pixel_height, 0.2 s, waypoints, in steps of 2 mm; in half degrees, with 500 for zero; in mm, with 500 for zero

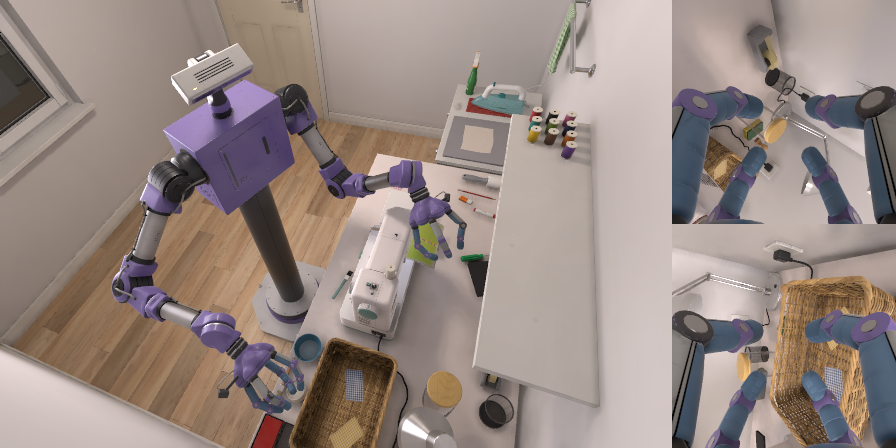R -234 1095 246, 70 46 -55, -2 78 63, 64, tips 0 -42 179, 42 0 178, 0 42 178, -42 0 178. L 259 1014 650, 39 60 -70, 91 -36 20, 64, tips 0 42 179, 42 0 179, 0 -42 179, -42 0 179. Camera 2109, -7 79 61, 100 9 0

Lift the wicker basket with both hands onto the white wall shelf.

R289397495518501511501i500500500m500500500r500500500 L442267533510502524499t500499500i500500500m500500500r500500500
